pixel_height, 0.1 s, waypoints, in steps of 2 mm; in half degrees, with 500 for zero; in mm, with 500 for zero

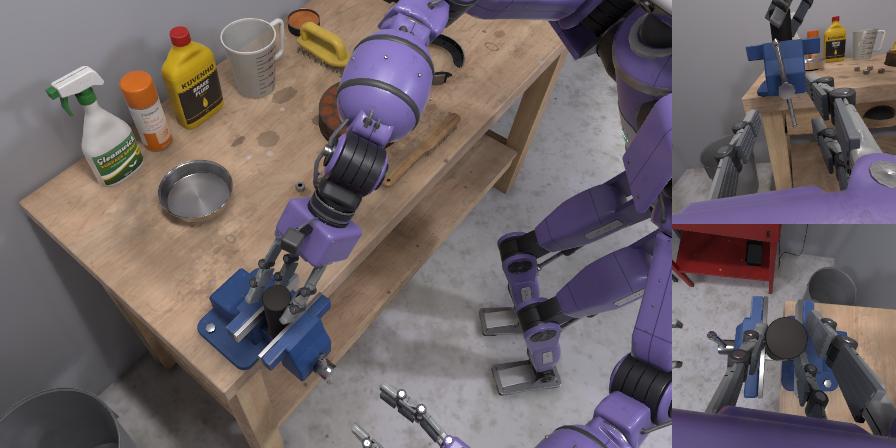R -86 777 397, -45 80 -40, -66 0 75, 41. L 62 902 259, -76 0 64, 64 -11 76, 60. Camera 1829, 0 82 57, 100 0 0

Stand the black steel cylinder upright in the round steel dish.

R280299526500500500490 L378417463500499499500
